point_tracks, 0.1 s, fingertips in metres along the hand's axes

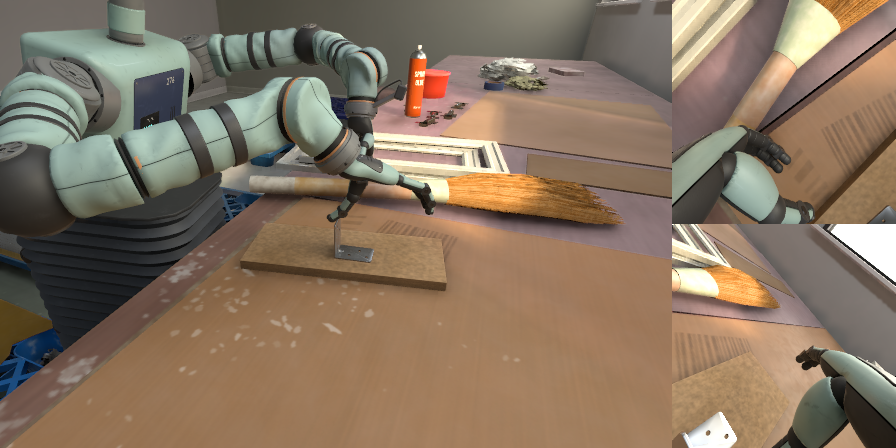R 65 -8 573, 10 83 55, 99 -11 0, 81, tips 13 -31 89, 18 110 90, 4 110 91. L 48 -95 749, -16 87 -47, -10 -48 -87, 45, tips 13 -11 105, 18 -68 105, 3 -68 106. Camera 362, 1 -88 -48
0: (375.8, 140.9, 0.507)
1: (345.3, 221.3, 0.573)
2: (412.6, 213.7, 0.573)
3 thumb: (0.013, -0.031, 0.089)
4 index: (0.018, 0.110, 0.090)
5 middle: (0.004, 0.110, 0.091)
10: (367.2, 127.6, 0.805)
11: (359.0, 163.9, 0.721)
12: (360.4, 183.7, 0.777)
13 thumb: (0.013, -0.011, 0.105)
14 index: (0.018, -0.068, 0.105)
15 middle: (0.003, -0.068, 0.106)

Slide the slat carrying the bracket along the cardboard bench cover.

0: (369.5, 137.2, 0.511)
1: (340.0, 220.4, 0.569)
2: (405.3, 208.9, 0.580)
3 thumb: (0.012, -0.031, 0.089)
4 index: (0.017, 0.110, 0.089)
5 middle: (0.004, 0.110, 0.090)
10: (368.6, 121.4, 0.813)
11: (360.3, 156.7, 0.729)
12: (361.6, 176.8, 0.785)
13 thumb: (0.013, -0.010, 0.105)
15 middle: (0.003, -0.068, 0.105)
